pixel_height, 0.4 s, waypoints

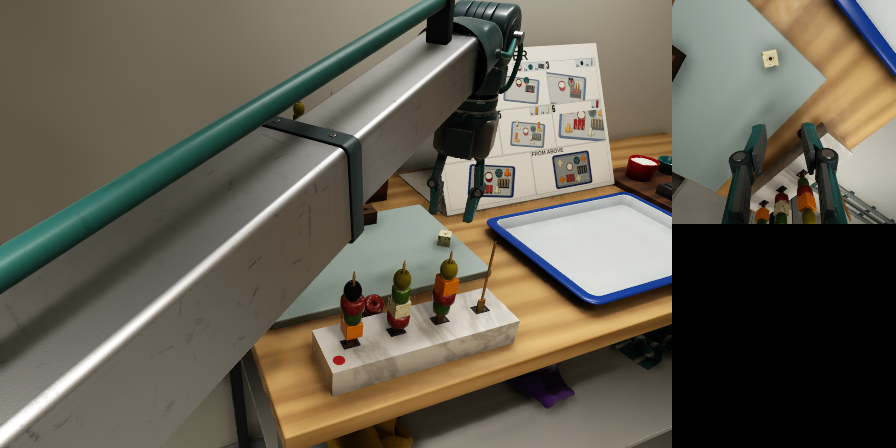R 173 319 587, 0 100 -1, 90 0 -43, 36. Base. Camera 442, 1 52 86, 100 -3 0

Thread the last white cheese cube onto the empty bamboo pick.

R446214068501487500500 B499500500
